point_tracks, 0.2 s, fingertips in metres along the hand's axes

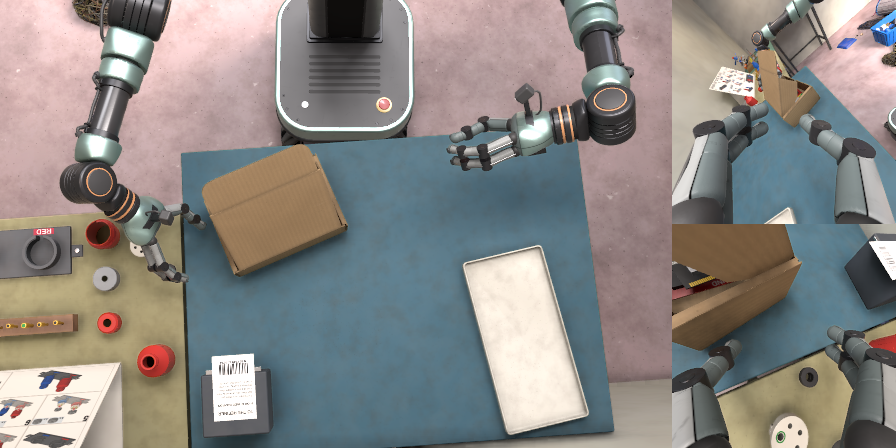R -278 49 1254, 56 50 66, -26 86 -43, 95, tips 0 -57 145, 12 55 147, -12 55 147. L 202 -129 1091, -93 16 33, 16 -63 76, 34, tips 0 26 146, 12 -25 147, -12 -25 146. Base. Camera 2161, 0 -15 -99
0: (139.5, 216.9, 1.175)
1: (198.1, 222.9, 1.279)
2: (176.5, 276.5, 1.229)
3 thumb: (0.000, -0.057, 0.145)
4 index: (0.012, 0.055, 0.147)
5 middle: (-0.012, 0.055, 0.147)
10: (533.4, 129.6, 1.052)
11: (458.5, 135.9, 1.112)
12: (457.9, 153.7, 1.071)
13 thumb: (0.000, 0.026, 0.146)
14 index: (0.012, -0.025, 0.147)
15 middle: (-0.012, -0.025, 0.146)
base: (0.000, 0.000, 0.000)

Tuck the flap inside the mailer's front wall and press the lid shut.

0: (139.3, 216.4, 1.175)
1: (198.0, 222.5, 1.279)
2: (175.7, 276.3, 1.229)
5 middle: (-0.012, 0.056, 0.147)
10: (533.1, 129.5, 1.052)
11: (458.2, 135.9, 1.112)
12: (457.6, 153.6, 1.071)
